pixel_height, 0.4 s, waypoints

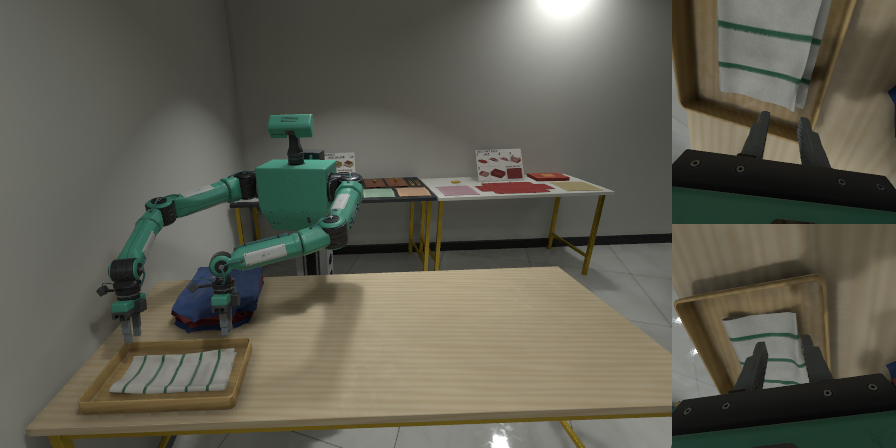R -658 692 926, 1 97 -24, -1 24 97, 39. L -367 689 940, 1 97 -24, -2 24 97, 33. Base. Camera 797, -1 35 94, 100 3 0

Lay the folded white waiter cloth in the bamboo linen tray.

R126309194506500500549 L222302198505500499555
